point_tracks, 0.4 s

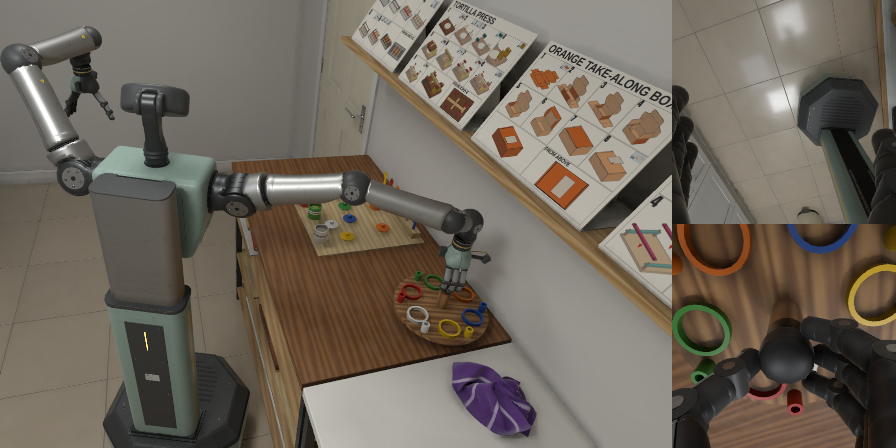R 353 182 1484, -12 80 58, -7 58 -81, 34, tips 0 -25 144, 23 20 145, 0 27 147, -23 20 145. L -905 -408 1741, -12 81 58, 99 13 2, 126, tips 0 76 145, 23 -74 147, 0 -74 147, -23 -74 147. Base. Camera 1104, 12 -81 -58
0: (457.8, 251.6, 1.414)
1: (446.4, 275.2, 1.506)
2: (448.4, 286.8, 1.462)
3: (0.000, -0.025, 0.144)
4: (0.023, 0.020, 0.145)
5: (0.000, 0.027, 0.147)
6: (-0.023, 0.020, 0.145)
10: (83.5, 80.3, 1.672)
11: (109.5, 114.9, 1.743)
12: (69.8, 109.7, 1.740)
13: (0.000, 0.076, 0.145)
14: (0.023, -0.074, 0.147)
15: (0.000, -0.074, 0.147)
16: (-0.023, -0.074, 0.147)
base: (0.000, 0.000, 0.000)

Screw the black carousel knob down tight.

0: (458.2, 251.6, 1.413)
1: (452.4, 279.0, 1.494)
2: (443.8, 283.1, 1.473)
3: (0.000, -0.016, 0.142)
4: (0.023, 0.018, 0.145)
5: (0.000, 0.018, 0.145)
6: (-0.023, 0.019, 0.145)
10: (83.5, 80.3, 1.672)
11: (109.6, 114.9, 1.743)
12: (69.8, 109.6, 1.739)
